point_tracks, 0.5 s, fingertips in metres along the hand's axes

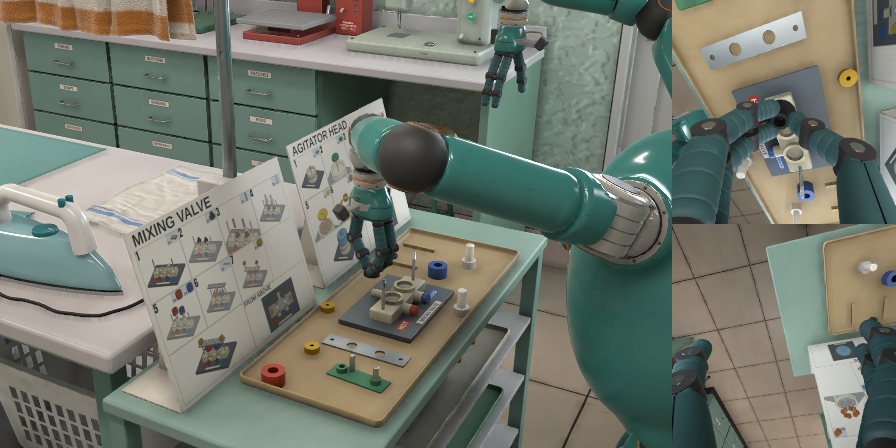R 370 -284 1841, -1 92 40, -61 32 -73, 126, tips 0 -75 146, 12 74 147, -12 74 147. L 61 69 1500, 2 93 37, -66 -27 70, 6, tips 0 11 146, 12 -12 147, -12 -12 147. Base. Camera 798, 0 -92 -40
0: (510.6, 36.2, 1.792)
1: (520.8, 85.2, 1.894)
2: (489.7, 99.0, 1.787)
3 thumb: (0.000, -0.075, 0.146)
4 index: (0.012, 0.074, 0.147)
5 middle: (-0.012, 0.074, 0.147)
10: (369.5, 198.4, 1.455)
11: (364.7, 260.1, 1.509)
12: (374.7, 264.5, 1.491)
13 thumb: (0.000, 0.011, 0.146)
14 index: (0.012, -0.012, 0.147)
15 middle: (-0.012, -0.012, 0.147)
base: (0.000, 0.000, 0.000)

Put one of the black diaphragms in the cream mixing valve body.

0: (510.7, 36.2, 1.793)
1: (520.8, 85.2, 1.894)
2: (489.8, 98.9, 1.787)
10: (391.5, 210.9, 1.512)
11: (387.7, 270.4, 1.564)
12: (395.3, 273.7, 1.550)
13 thumb: (0.000, 0.004, 0.143)
14 index: (0.012, -0.007, 0.145)
15 middle: (-0.012, -0.007, 0.145)
